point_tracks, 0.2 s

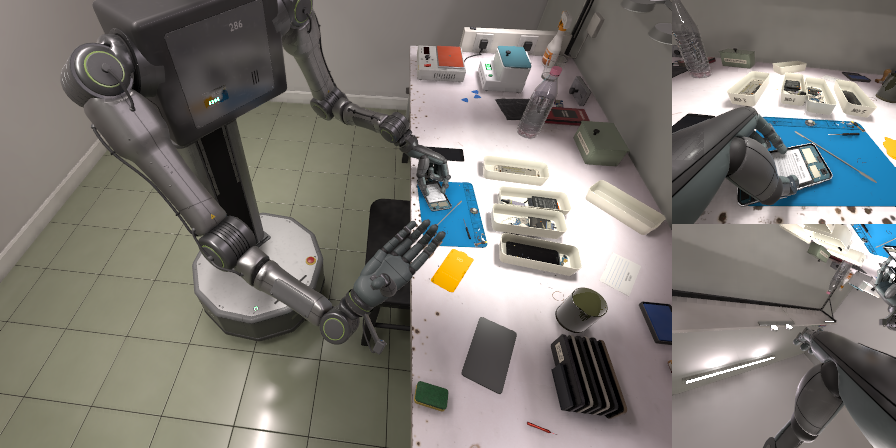R 148 54 714, 21 -59 -78, 71 -45 53, 114, tips 18 -44 125, 25 155 125, 5 154 126, -15 155 122, -37 148 100. L 328 -113 1243, 12 97 21, -98 15 -14, 23, tips 17 -29 148, 18 -85 149, 8 -54 74, -12 -51 67, -26 -50 60. Camera 1658, -1 -64 -77
0: (391.4, 280.5, 0.808)
1: (390.0, 269.6, 0.678)
2: (432.2, 234.8, 0.750)
3: (0.018, -0.044, 0.125)
4: (0.025, 0.155, 0.125)
5: (0.005, 0.154, 0.126)
6: (-0.015, 0.155, 0.122)
7: (-0.037, 0.148, 0.100)
10: (431.0, 152.8, 1.218)
11: (427.3, 190.0, 1.240)
12: (439.5, 188.2, 1.246)
13: (0.017, -0.029, 0.148)
14: (0.018, -0.085, 0.149)
15: (0.008, -0.054, 0.074)
16: (-0.012, -0.051, 0.067)
17: (-0.026, -0.050, 0.060)

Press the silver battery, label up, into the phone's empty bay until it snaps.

0: (391.4, 280.4, 0.808)
1: (390.0, 269.5, 0.678)
2: (432.2, 234.7, 0.750)
3: (0.017, -0.043, 0.125)
4: (0.025, 0.154, 0.125)
6: (-0.015, 0.156, 0.122)
7: (-0.037, 0.149, 0.098)
10: (430.9, 152.9, 1.218)
11: (427.3, 190.1, 1.241)
12: (439.5, 188.3, 1.247)
13: (0.018, -0.026, 0.148)
14: (0.018, -0.086, 0.149)
15: (0.008, -0.053, 0.084)
16: (-0.012, -0.049, 0.073)
17: (-0.024, -0.047, 0.065)
